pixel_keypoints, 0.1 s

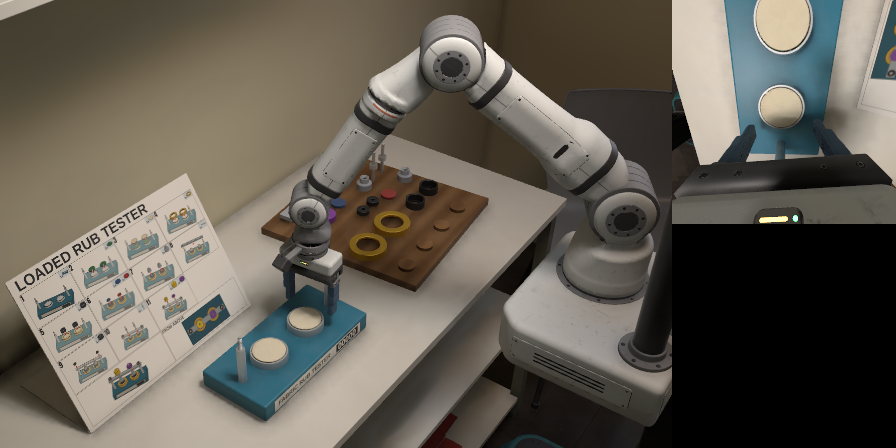R -48 145 1712, -1 81 59, -87 -30 39, 82. Base. Camera 1203, 1 -81 -58

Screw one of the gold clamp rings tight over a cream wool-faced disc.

R483520517509604520456584513 B500500500
